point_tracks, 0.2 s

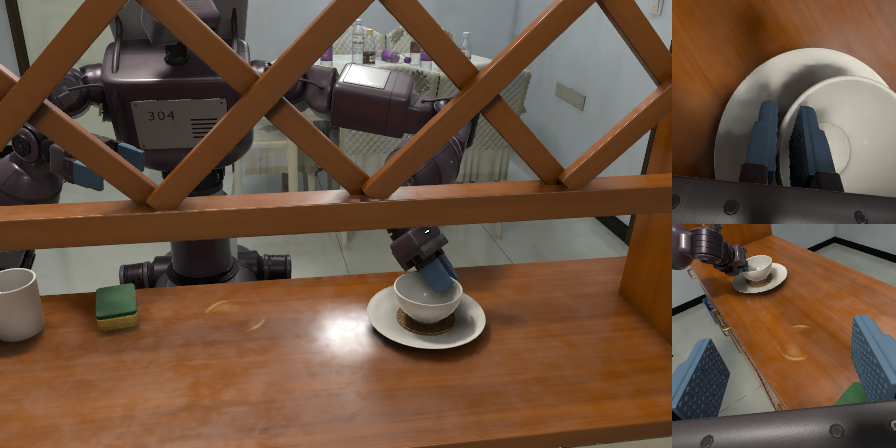R -371 -94 1087, 91 32 -28, -39 37 -84, 94. L 187 98 1107, 56 82 -11, -53 25 -81, 14. Camera 629, 1 -90 -44
0: (61.0, 147.6, 1.121)
1: (138.3, 158.3, 1.135)
2: (92.8, 178.2, 1.039)
10: (403.8, 222.6, 1.120)
11: (439.4, 283.0, 1.093)
12: (446.9, 276.7, 1.121)

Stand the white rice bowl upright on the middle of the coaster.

0: (61.1, 147.6, 1.120)
1: (138.4, 158.3, 1.135)
2: (92.9, 178.3, 1.039)
10: (403.6, 223.7, 1.121)
11: (437.2, 285.6, 1.087)
12: (448.6, 276.1, 1.128)
